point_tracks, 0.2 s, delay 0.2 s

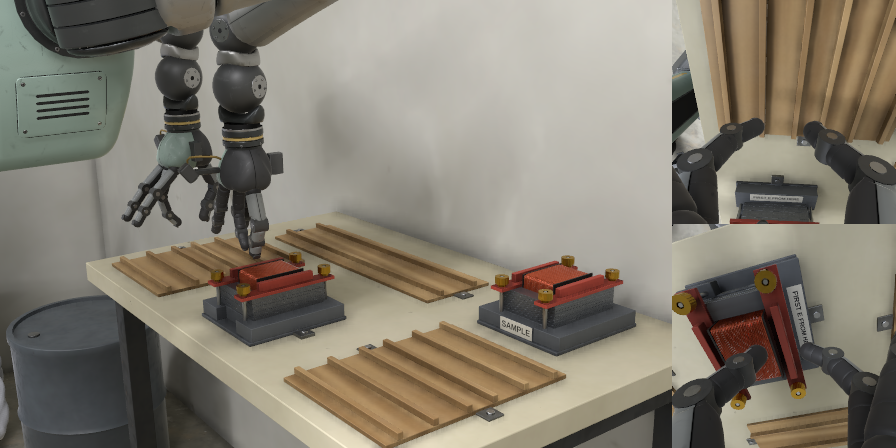R -129 28 1291, 3 96 27, -42 -23 88, 27, tips 0 -24 144, 23 94 136, 0 22 146, -23 95 136. L -249 -16 1478, 3 96 26, 83 -18 53, 33, tips 0 26 145, 23 -102 129, 0 -25 147, -23 -102 129. Base. Camera 470, -3 -96 -27
0: (243.7, 163.1, 1.258)
1: (254.0, 246.0, 1.270)
2: (243.6, 238.1, 1.311)
3: (0.000, -0.024, 0.144)
4: (0.023, 0.094, 0.136)
5: (0.000, 0.022, 0.146)
6: (-0.023, 0.095, 0.136)
10: (183.4, 144.3, 1.447)
11: (203.3, 211.1, 1.493)
12: (174.7, 216.4, 1.464)
13: (0.000, 0.026, 0.145)
14: (0.023, -0.102, 0.129)
15: (0.000, -0.025, 0.147)
16: (-0.023, -0.102, 0.129)
base: (0.000, 0.000, 0.000)

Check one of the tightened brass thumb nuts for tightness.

0: (280.2, 158.4, 1.291)
1: (298.3, 236.9, 1.314)
2: (269.8, 234.1, 1.333)
3: (0.000, -0.024, 0.145)
4: (0.023, 0.102, 0.129)
6: (-0.023, 0.102, 0.129)
10: (183.1, 144.2, 1.447)
11: (203.1, 211.0, 1.493)
12: (174.3, 216.3, 1.464)
15: (0.000, -0.024, 0.147)
16: (-0.023, -0.102, 0.128)
